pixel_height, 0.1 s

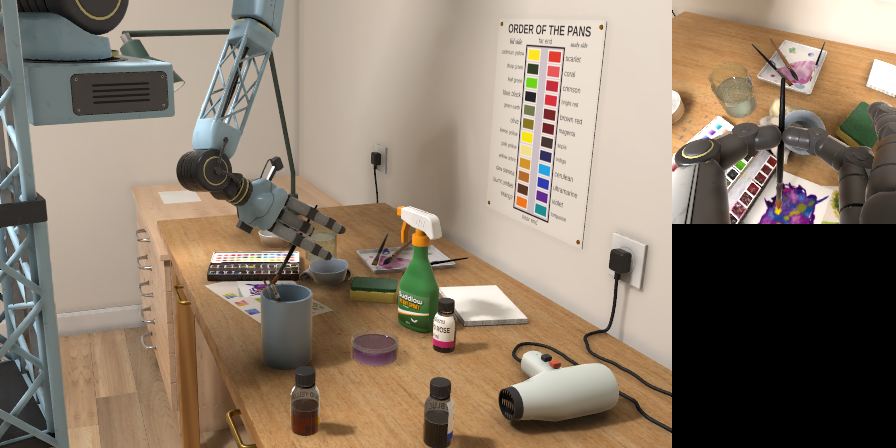R -64 449 1526, 67 56 49, 58 0 -81, 0, tips 0 -15 158, 30 102 172, 0 8 160, -30 103 172. Base. Camera 566, 0 27 96, 100 -1 0

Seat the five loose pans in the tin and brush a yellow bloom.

R302230114500500500499t500502498i500500500m500496498 B500500500
